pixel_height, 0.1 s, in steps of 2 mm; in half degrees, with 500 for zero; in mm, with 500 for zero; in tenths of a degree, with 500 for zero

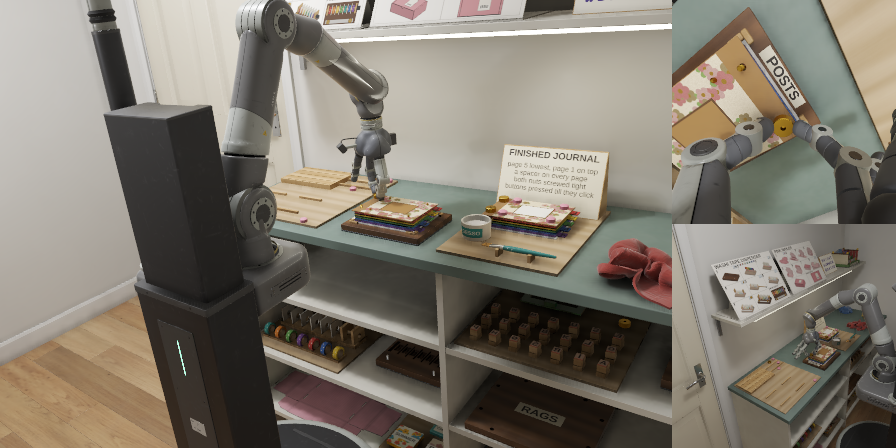R 59 535 1561, 0 100 0, -27 0 96, 20, tips 0 -24 175, 30 119 161, 0 20 178, -30 117 163. Base. Camera 1435, -4 37 93, 99 11 0

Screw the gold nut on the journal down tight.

R376189450500548500485t500506498i500500501m500490497r500505496 B500500500
